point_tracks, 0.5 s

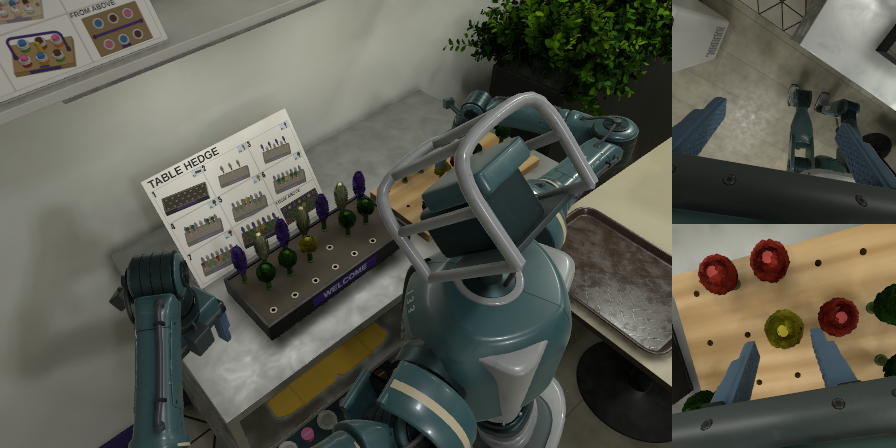R 300 -174 1437, -15 48 86, 78 -48 40, 52. L -210 211 815, 6 70 71, 53 -62 57, 110. Base. Camera 1897, -6 -70 -71
0: (462.7, 129.7, 1.334)
1: (437.5, 163.9, 1.423)
2: (456.2, 152.2, 1.452)
10: (175.8, 316.6, 0.730)
11: (224.7, 330.5, 0.852)
12: (166.4, 396.6, 0.778)
base: (0.000, 0.000, 0.000)

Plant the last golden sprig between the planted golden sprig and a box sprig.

0: (457.3, 140.3, 1.367)
1: (433.0, 172.8, 1.457)
2: (451.4, 161.1, 1.486)
10: (176.0, 316.7, 0.730)
11: (224.9, 330.5, 0.853)
12: (166.6, 396.6, 0.778)
